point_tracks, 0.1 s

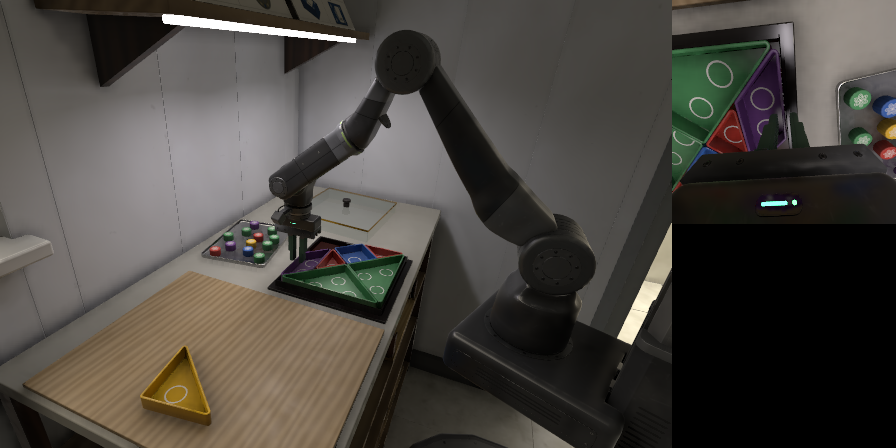R -102 86 1009, -5 91 42, -93 -20 32, 16. Base. Camera 548, 6 -91 -42
0: (297.1, 213.9, 0.958)
1: (302.8, 256.9, 1.003)
2: (290.7, 253.8, 1.014)
base: (0.000, 0.000, 0.000)

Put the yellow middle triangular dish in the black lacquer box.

0: (297.0, 209.2, 0.953)
1: (302.8, 252.6, 0.997)
2: (290.6, 249.5, 1.009)
